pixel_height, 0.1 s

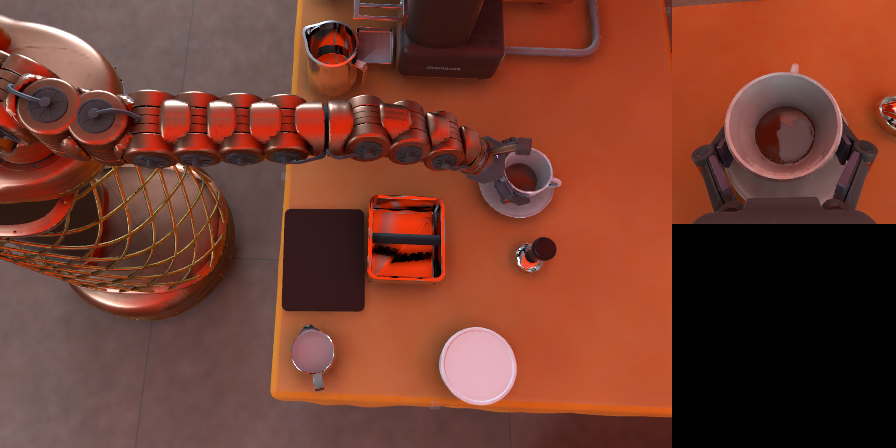R 366 984 370, 82 56 -8, -9 0 -100, 89. Camera 1024, 0 96 27, 100 0 0

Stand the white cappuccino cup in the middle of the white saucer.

R522176038500500500491
